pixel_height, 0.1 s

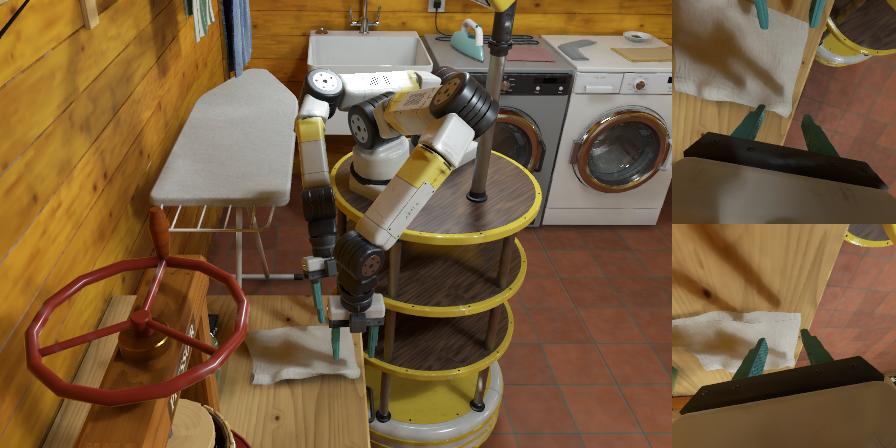R 10 932 1101, 15 90 -41, 94 0 35, 57. L 49 916 963, -1 100 7, 100 0 9, 63. Camera 986, 1 53 85, 100 -1 0

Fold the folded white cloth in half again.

R333318037499499502500 L351358045500500500494
